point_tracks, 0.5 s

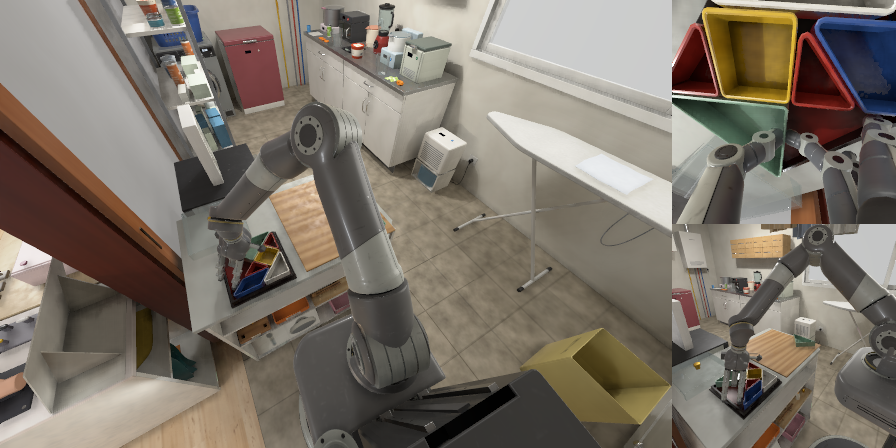R -358 123 882, -20 49 85, -27 81 -53, 0, tips 0 -11 175, 30 108 170, 0 9 177, -30 95 176. Base. Camera 815, 0 -62 -78
0: (235.1, 242.1, 0.780)
1: (241.6, 253.2, 0.887)
2: (239.0, 257.8, 0.877)
3: (0.000, -0.011, 0.175)
4: (0.030, 0.108, 0.170)
5: (0.000, 0.009, 0.177)
6: (-0.030, 0.095, 0.176)
base: (0.000, 0.000, 0.000)

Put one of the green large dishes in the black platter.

0: (235.6, 242.2, 0.783)
1: (241.9, 253.6, 0.889)
2: (239.3, 258.2, 0.879)
3: (0.000, 0.002, 0.169)
5: (0.000, -0.011, 0.167)
